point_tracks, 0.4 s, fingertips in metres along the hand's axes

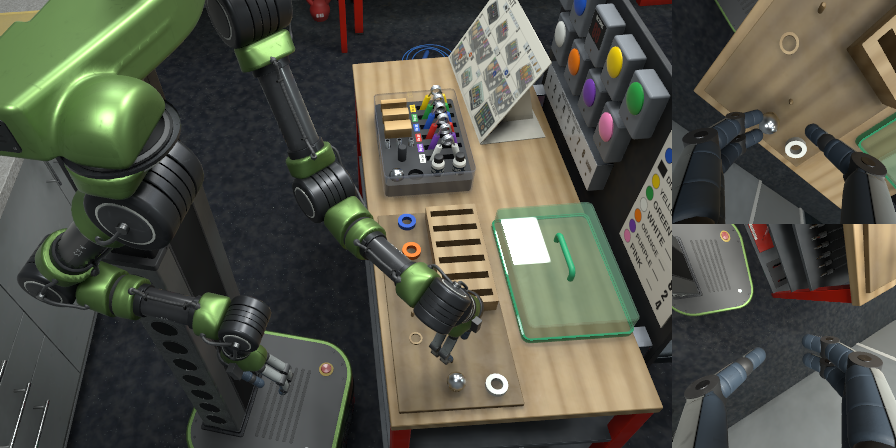R -130 318 1194, 39 65 66, 88 -6 -46, 40, tips 0 -29 145, 12 28 146, -12 28 146. L 241 243 1215, 5 64 77, 73 -55 42, 46, tips 0 32 145, 12 -31 147, -12 -30 146. Base. Camera 2077, -6 -63 -78
0: (240.2, 351.8, 1.115)
1: (257.6, 381.1, 1.207)
2: (282.5, 383.0, 1.180)
3 thumb: (0.000, -0.029, 0.145)
4 index: (0.012, 0.028, 0.146)
5 middle: (-0.012, 0.028, 0.146)
10: (460.4, 311.6, 1.123)
11: (464.0, 332.7, 1.229)
12: (443.3, 353.1, 1.201)
13 thumb: (0.000, 0.032, 0.145)
14 index: (0.012, -0.031, 0.147)
15 middle: (-0.012, -0.030, 0.146)
base: (0.000, 0.000, 0.000)

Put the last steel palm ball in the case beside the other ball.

0: (240.2, 351.9, 1.115)
1: (257.6, 381.2, 1.207)
2: (282.5, 383.1, 1.180)
10: (465.5, 344.5, 1.126)
11: (469.1, 362.9, 1.231)
12: (447.0, 382.6, 1.206)
15 middle: (-0.012, -0.031, 0.146)
